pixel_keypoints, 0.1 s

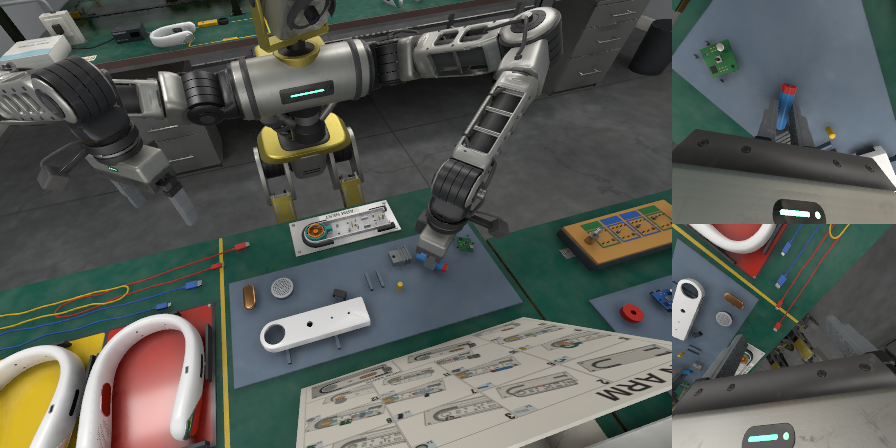R -297 -28 530, 6 63 77, -92 -26 29, 110. L 198 71 632, 6 63 77, -57 66 -49, 17. Base. Camera 1325, -6 -63 -77

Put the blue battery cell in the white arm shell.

R285390500 L604479483589543493595534478 B500500500
